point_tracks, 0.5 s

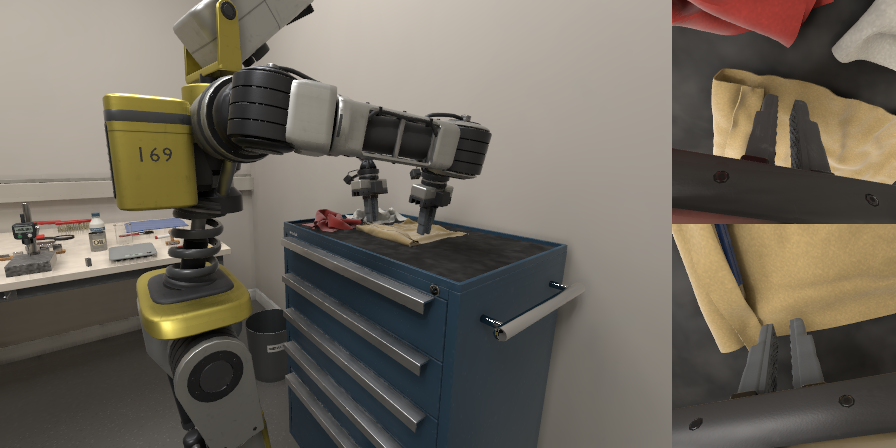R 235 15 851, -11 94 33, 82 -11 56, 12. L 115 -19 1013, 10 99 6, 82 -11 56, 12. Base. Camera 614, 0 -98 -20
0: (432.4, 184.6, 0.811)
1: (418.9, 229.2, 0.842)
2: (427.0, 227.7, 0.860)
10: (367.9, 179.2, 1.007)
11: (375.1, 216.5, 1.022)
12: (367.4, 217.5, 1.004)
base: (0.000, 0.000, 0.000)

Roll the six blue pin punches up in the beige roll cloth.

0: (435.3, 170.5, 0.808)
1: (421.8, 215.8, 0.840)
2: (429.8, 214.6, 0.858)
10: (370.0, 167.6, 1.004)
11: (377.2, 205.1, 1.020)
12: (369.6, 205.9, 1.002)
